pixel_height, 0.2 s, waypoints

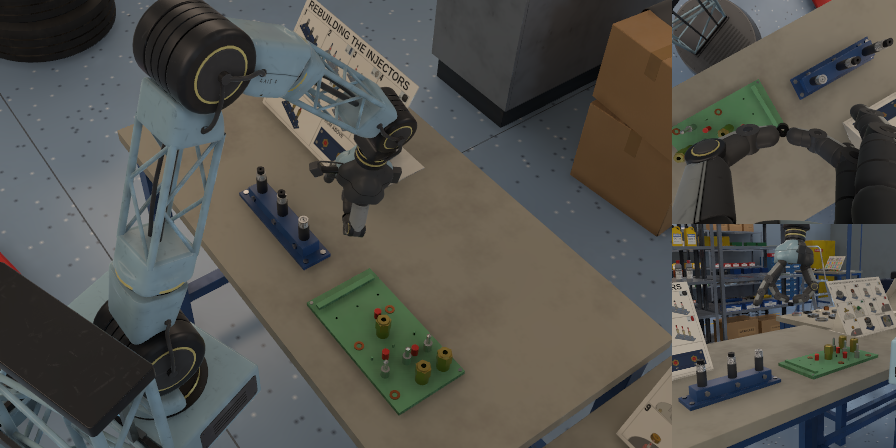R 25 1221 1120, -21 97 11, -5 -12 99, 8, tips 0 -18 158, 30 95 176, 0 13 160, -30 95 176. Camera 1434, 0 74 67, 100 0 0

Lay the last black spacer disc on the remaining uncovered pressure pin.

R311202169500523500492t500506497i500500500m500493496r500500500
